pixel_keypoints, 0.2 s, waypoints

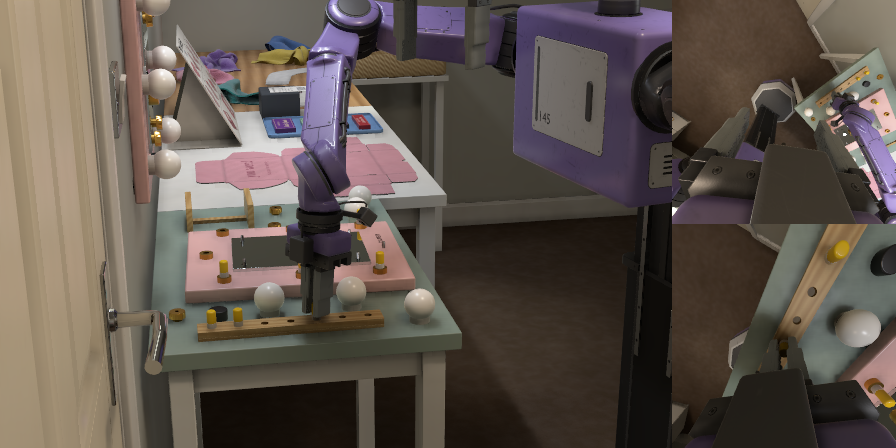R -30 125 1640, -4 97 25, -71 -21 68, 13. L 126 -206 1298, 2 95 31, -73 -20 65, 94. Base. Camera 662, -2 -95 -31

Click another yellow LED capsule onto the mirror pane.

R481494498483610501474604496 B500500499
